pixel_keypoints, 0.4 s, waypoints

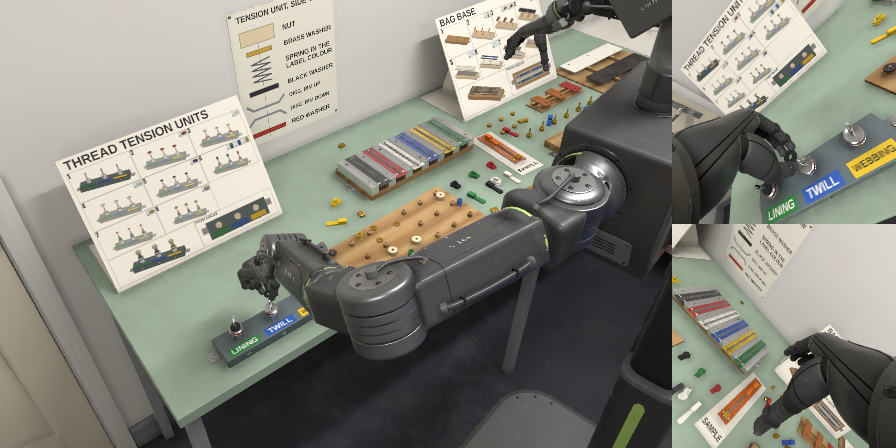R 445 -381 1394, 4 76 65, -72 -43 54, 81, tips 13 -10 103, 18 89 104, 3 90 105, -11 90 102, -24 88 86. L -131 129 1143, 4 75 66, 66 47 -58, 12, tips 11 -26 104, 20 -50 106, 6 -51 105, -8 -34 51, -18 -34 47. Base. Camera 933, -4 -76 -65

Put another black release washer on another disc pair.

R697180500 L424533501434605504427596497t501494499i499505499m500501499r500501501l500500500 B500500500
